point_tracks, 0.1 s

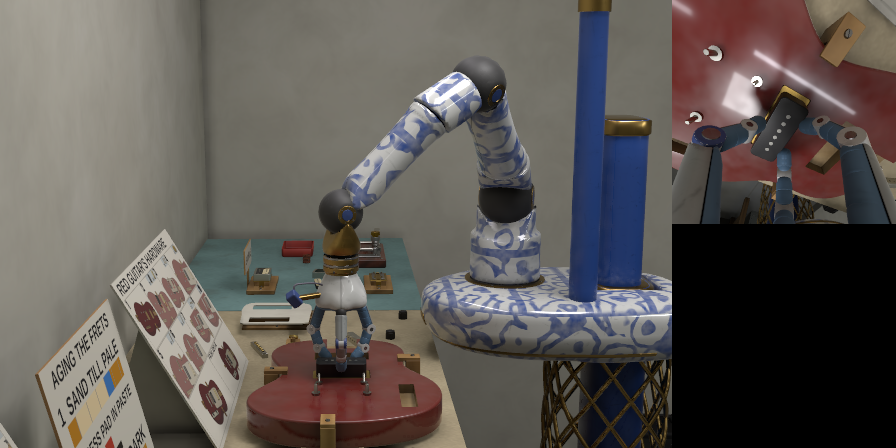R 9 226 1616, 0 98 19, 1 -19 98, 42, tips 0 -32 147, 24 14 146, -24 14 146. Base. Camera 600, -1 -98 -19
0: (340.0, 287.5, 1.593)
1: (340.2, 361.9, 1.586)
2: (340.3, 349.9, 1.646)
3: (0.000, -0.032, 0.147)
4: (0.024, 0.014, 0.146)
5: (-0.024, 0.014, 0.146)
base: (0.000, 0.000, 0.000)

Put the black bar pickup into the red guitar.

0: (340.1, 291.0, 1.594)
1: (340.3, 363.8, 1.594)
2: (340.3, 354.6, 1.640)
3: (0.000, -0.023, 0.145)
4: (0.021, 0.008, 0.145)
5: (-0.021, 0.008, 0.145)
